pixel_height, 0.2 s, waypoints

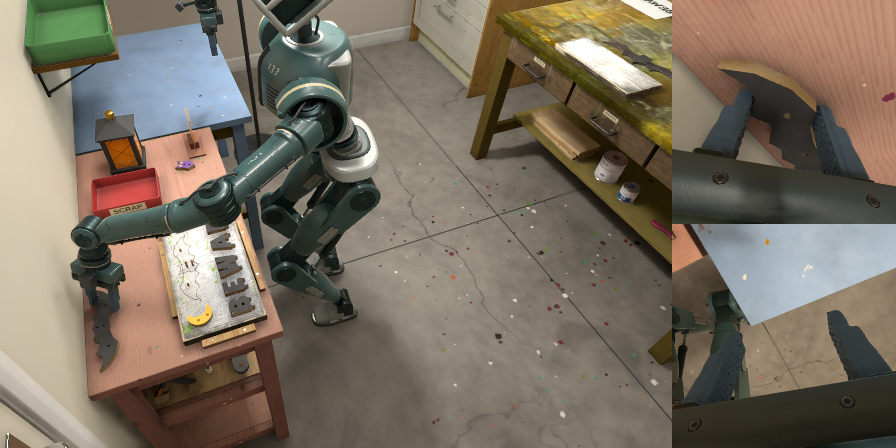R -403 799 1517, 0 100 0, -19 0 98, 70. L -562 1011 639, -10 96 -27, 96 1 -29, 51. Base. Camera 1027, 1 74 67, 100 -1 0

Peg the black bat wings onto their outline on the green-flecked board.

R213045228 L103302016500500499462 B500500500
